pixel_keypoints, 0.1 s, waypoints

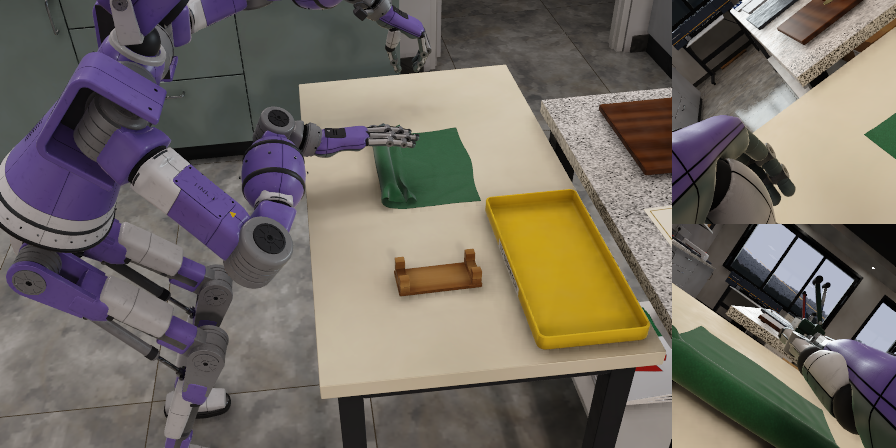R 75 -113 1506, 55 63 54, 83 -47 -30, 30, tips 56 104 74, 27 143 97, 5 154 102, -18 144 98. L 159 -354 1675, 7 78 62, -100 8 1, 25, tips 15 -27 124, 21 -66 125, 4 -67 125, -12 -67 122. Base. Camera 1692, -7 -78 -62

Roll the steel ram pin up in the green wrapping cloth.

R504377515526447515548427514t501500500i500500500m500500500r500500500 L569187500559264500582262500t500500500i500500500m500500500r500500500 B500501500
